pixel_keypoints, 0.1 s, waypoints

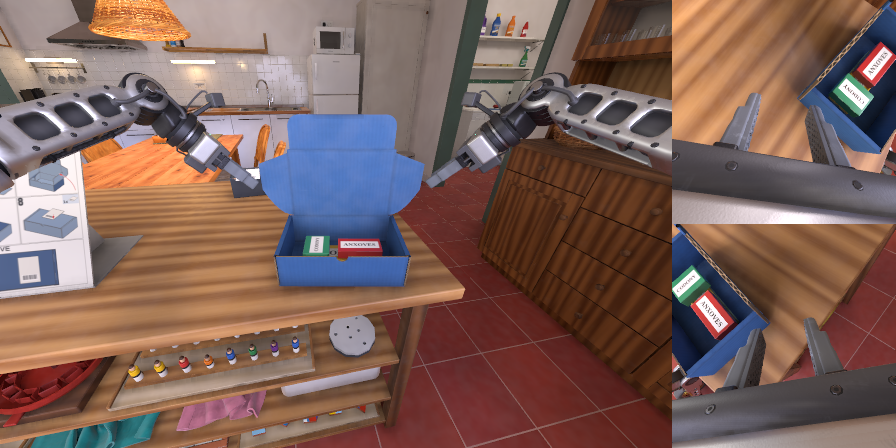R 219 -101 525, -57 46 68, 53 -42 74, 40. L -194 -100 525, 57 47 68, 53 42 -74, 47. Base. Head 0 30. Camera 343, 0 -87 -50

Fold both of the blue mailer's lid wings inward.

R653372500595436499601424500 L359374501414437505408426496 B499500500 E500500
